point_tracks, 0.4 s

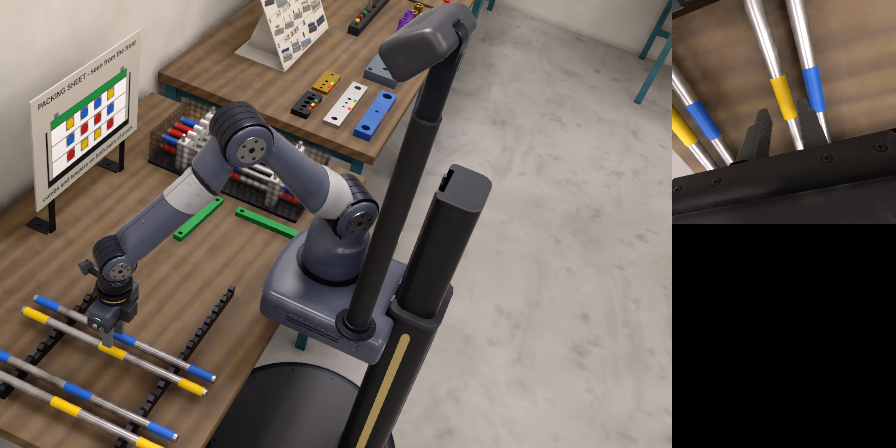R -461 230 1545, -20 74 64, 35 -55 76, 31. Base. Camera 2137, 21 -74 -64
0: (113.0, 294.5, 1.468)
1: (105.2, 342.2, 1.526)
2: (119.2, 326.0, 1.564)
base: (0.000, 0.000, 0.000)

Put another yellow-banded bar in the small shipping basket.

0: (112.9, 308.8, 1.496)
1: (104.9, 355.2, 1.553)
2: (118.7, 338.9, 1.591)
